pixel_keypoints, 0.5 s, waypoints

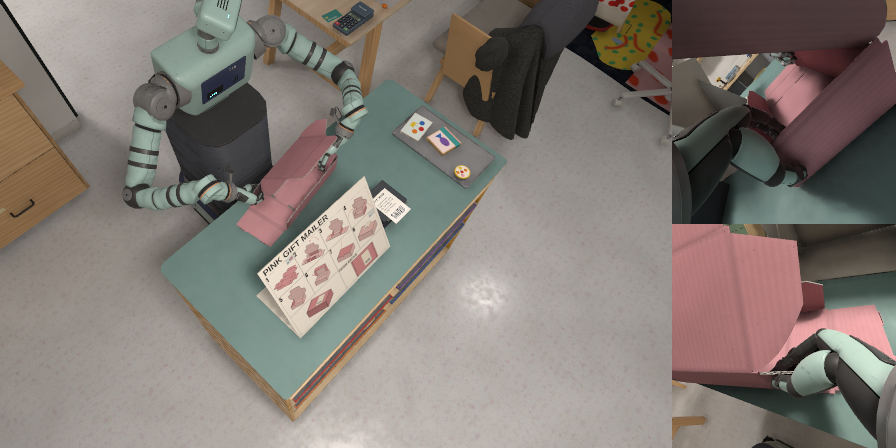R -255 -123 1581, 32 -47 82, 67 73 15, 0, tips 10 35 104, 18 41 105, 3 49 105. L -30 -220 1662, -17 54 83, 54 -65 53, 50, tips 13 -15 104, 18 -78 105, 3 -78 104. Base. Camera 2239, 5 -46 -89

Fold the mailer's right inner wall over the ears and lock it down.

R406467500420438499426449500t517536476i498483491m501483490 L497373509495402505488414513t500495499i500508501m500503501
